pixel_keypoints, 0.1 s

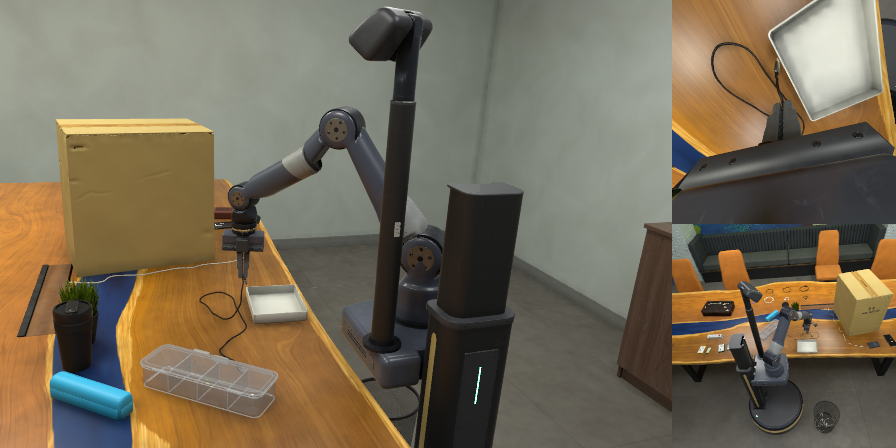R -260 138 1617, -6 96 29, 100 4 7, 3. Camera 1491, 6 -95 -29

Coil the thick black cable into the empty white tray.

R403508522401567520405567523
